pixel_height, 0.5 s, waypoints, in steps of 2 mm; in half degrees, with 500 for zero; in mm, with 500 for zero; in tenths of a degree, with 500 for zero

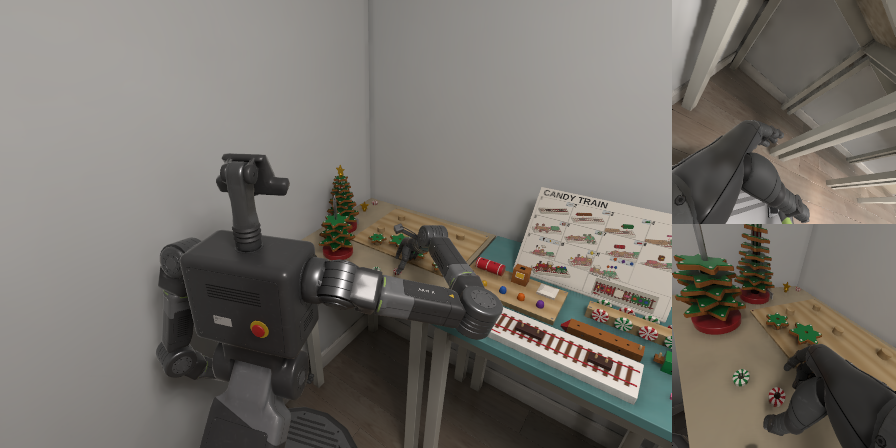R 177 775 1083, -40 91 4, 9 0 100, 49, tips 15 3 125, 15 90 126, 6 43 74, -10 40 66, -22 39 59. L -187 1177 908, 85 23 -48, -39 -33 -86, 96, tips 15 12 123, 21 -106 124, 4 -106 125, -13 -107 122, -28 -104 102. Base. Camera 1670, -3 49 87, 100 6 0

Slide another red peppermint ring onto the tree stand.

R398268433500499500473t500518500i500478500m500500500r500500499l500500500 L302384247500500500500 B500500500
